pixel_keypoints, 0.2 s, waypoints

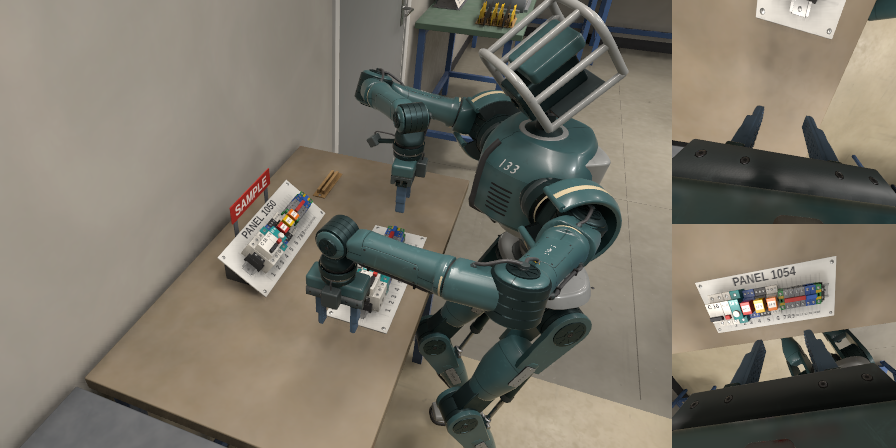R 157 -57 1234, -1 80 61, 31 -57 76, 55. L 4 188 1028, 0 80 60, 93 22 -30, 55. Base. Camera 915, 1 -79 -61

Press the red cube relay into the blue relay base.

R571396499563476500569449500 L501575500
